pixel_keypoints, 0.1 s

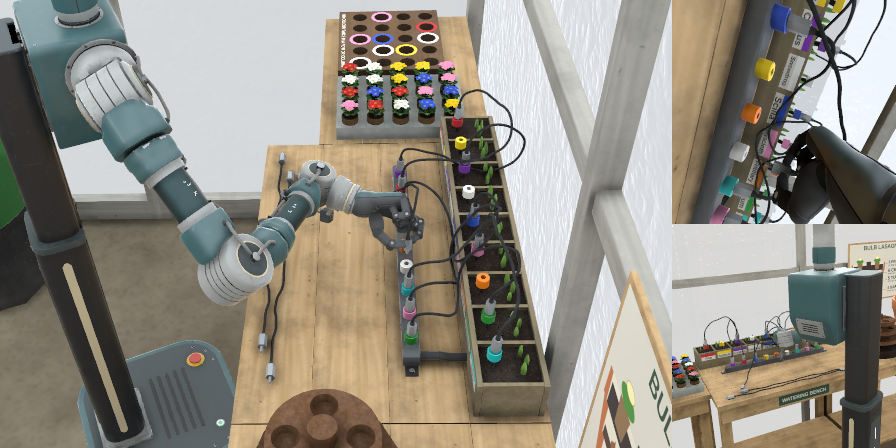R 144 41 1570, 48 79 -38, 87 -39 30, 3, tips 17 33 107, 18 58 108, 6 45 63, -10 44 55, -22 42 50. Base. Camera 1192, -3 -74 -67

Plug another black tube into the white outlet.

R541466506570540505577534504t502510495i502491496m500500500r500500500l500500500 B500500500
